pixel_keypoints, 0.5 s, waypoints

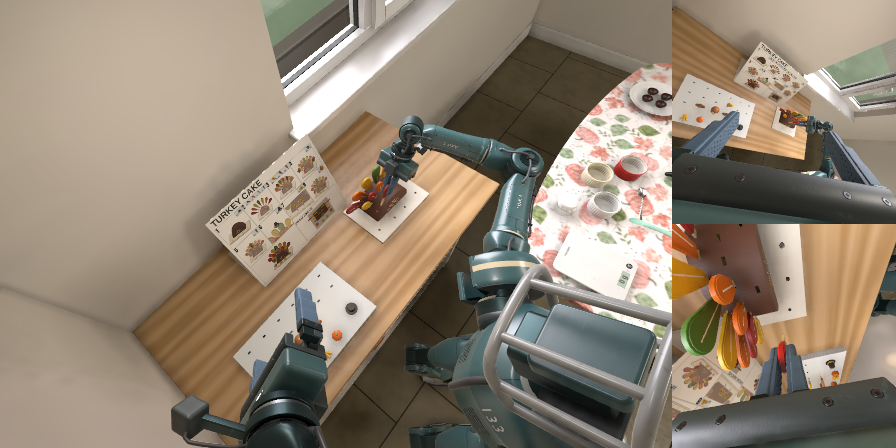R 159 -107 1106, -22 71 67, 73 57 -37, 8. L -70 142 457, -15 -35 93, 48 -84 -24, 110. Base. Camera 1114, -8 -47 -88

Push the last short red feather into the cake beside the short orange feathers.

R580362569562409557567413561 L446781502 B500499500
